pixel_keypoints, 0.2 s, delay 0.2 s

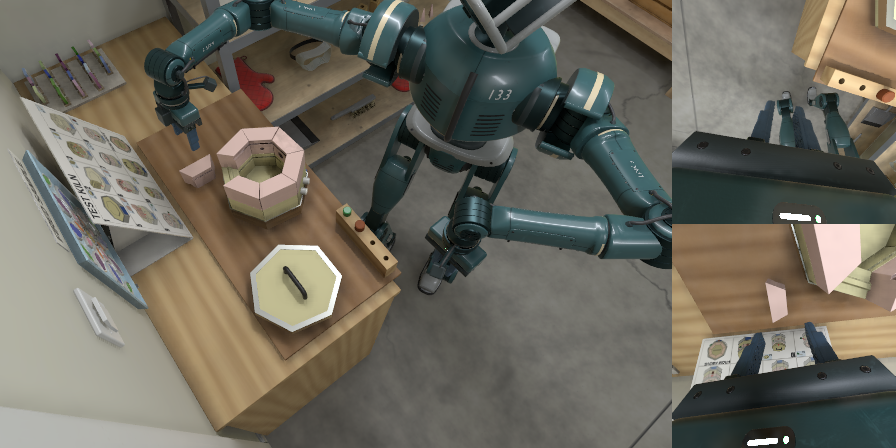R -363 -211 1075, -8 51 86, 70 64 -32, 56. L 231 87 949, -2 46 89, -65 -68 34, 27. Base. Camera 1872, 2 -46 -89

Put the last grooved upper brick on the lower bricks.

R345354581352385577366414576 L621523500 B500500500
